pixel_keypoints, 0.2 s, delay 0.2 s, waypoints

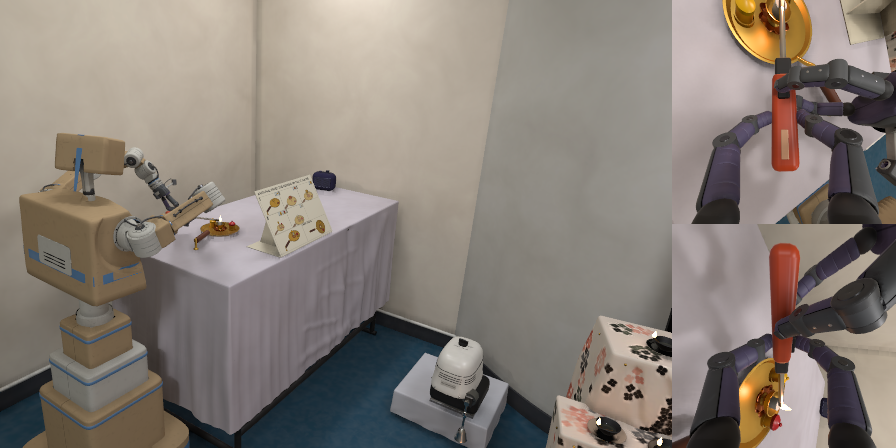R -685 -39 2272, -47 15 87, 3 -98 18, 19, tips 0 -18 145, 0 18 145. L -715 -46 2256, 52 81 27, 61 -13 -78, 23, tips 0 20 145, 0 -19 146. Base. Camera 1765, 6 -94 -33

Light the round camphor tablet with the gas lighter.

R354479499349489500349481498t500526486i500464478 L325451499343482502340484497t500472486i500537479 B500501500
